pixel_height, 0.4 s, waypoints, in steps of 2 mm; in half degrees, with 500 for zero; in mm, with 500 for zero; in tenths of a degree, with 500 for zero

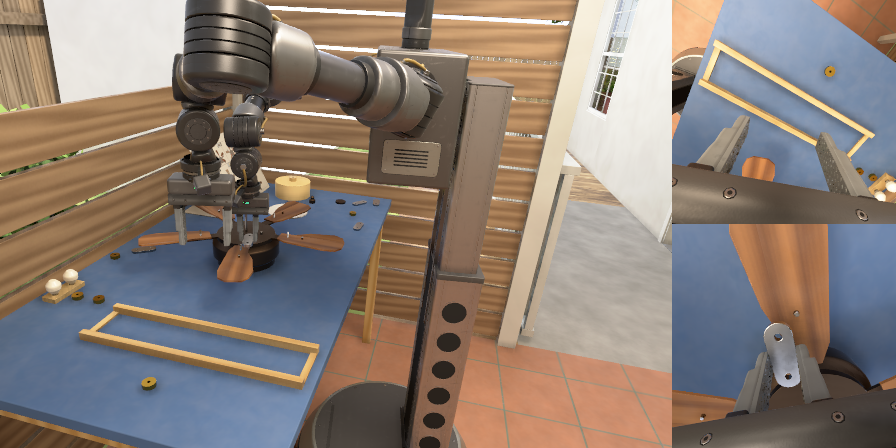R -210 526 1131, 0 100 0, -100 0 -7, 26. L -226 370 778, 0 100 0, -100 0 -6, 70. Base. Camera 1436, 2 39 92, 100 -6 0

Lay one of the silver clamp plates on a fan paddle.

R239241448500501500489 L204237533 B500500500
